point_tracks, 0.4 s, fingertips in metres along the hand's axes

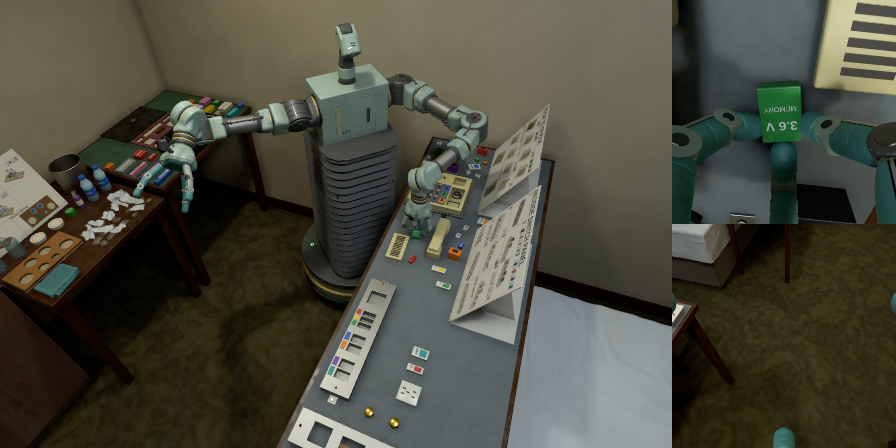R -435 -65 1142, -11 96 -25, -79 7 61, 142, tips 0 -82 147, 71 41 147, -71 41 147. L 295 19 1588, 6 70 71, -97 21 -13, 17, tips 0 20 146, 17 -13 146, -8 -5 141. Base. Camera 1182, -6 -70 -71
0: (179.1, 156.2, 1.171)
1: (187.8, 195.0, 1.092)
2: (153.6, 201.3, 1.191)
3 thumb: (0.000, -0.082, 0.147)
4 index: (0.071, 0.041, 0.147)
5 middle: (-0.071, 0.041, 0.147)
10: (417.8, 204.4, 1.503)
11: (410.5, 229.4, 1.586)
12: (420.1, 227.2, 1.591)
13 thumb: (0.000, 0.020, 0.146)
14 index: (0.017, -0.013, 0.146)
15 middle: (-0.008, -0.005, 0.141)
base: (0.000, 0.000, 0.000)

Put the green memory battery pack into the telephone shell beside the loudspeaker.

0: (179.1, 156.2, 1.171)
1: (187.8, 195.0, 1.092)
2: (153.6, 201.2, 1.191)
10: (421.5, 190.1, 1.468)
11: (416.1, 216.1, 1.551)
12: (422.4, 215.3, 1.552)
13 thumb: (0.000, 0.013, 0.143)
14 index: (0.011, -0.002, 0.142)
15 middle: (-0.008, -0.005, 0.142)
